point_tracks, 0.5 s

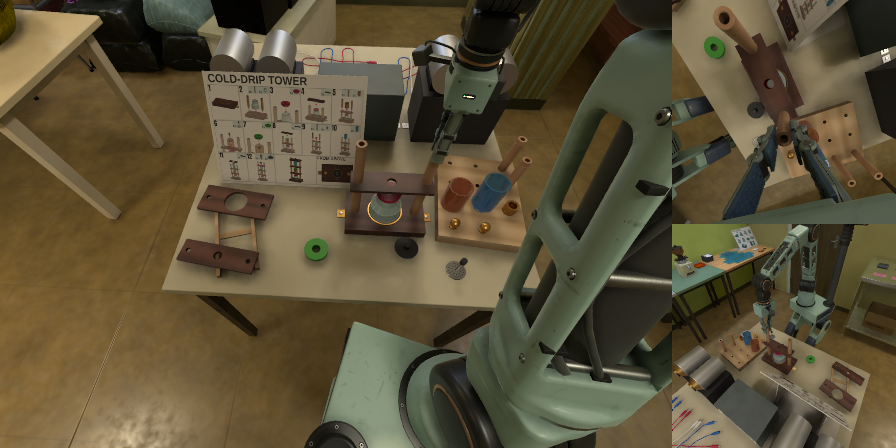R 208 -152 598, 0 51 86, 22 -84 50, 21. Base. Camera 696, 0 -51 -86
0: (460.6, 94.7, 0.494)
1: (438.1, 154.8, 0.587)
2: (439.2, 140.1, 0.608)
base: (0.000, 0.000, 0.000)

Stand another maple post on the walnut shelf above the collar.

0: (457.1, 103.8, 0.509)
1: (436.0, 157.3, 0.607)
2: (436.6, 150.3, 0.617)
